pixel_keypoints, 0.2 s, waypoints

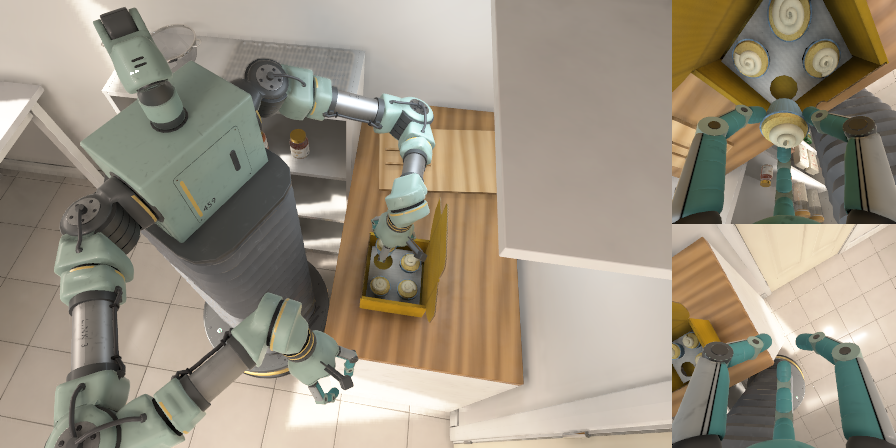R -1 298 785, 39 62 68, -88 48 6, 33, tips 0 -25 147, 21 12 147, -22 12 147. L 134 52 1062, -6 39 92, -38 84 -38, 49, tips 0 32 146, 28 -16 146, -28 -16 146. Base. Camera 1099, -2 -49 -87

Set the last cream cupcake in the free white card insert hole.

R472691500512717500486738500t500500500i500500500m500500500 L559504506546543508553516503t500497500i495503499m504502499 B500500500
